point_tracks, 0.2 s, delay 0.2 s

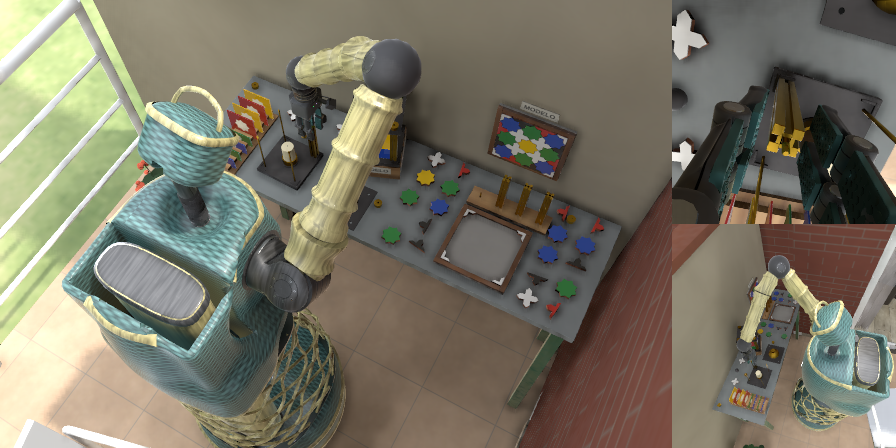R -75 -281 1926, 6 49 87, -53 75 -39, 34. Base. Camera 1678, -6 -49 -87
0: (305.5, 99.5, 1.822)
1: (314.5, 120.0, 1.937)
2: (304.2, 133.0, 1.915)
base: (0.000, 0.000, 0.000)

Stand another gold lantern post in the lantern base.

0: (302.4, 79.8, 1.751)
1: (312.0, 102.3, 1.866)
2: (301.4, 115.6, 1.845)
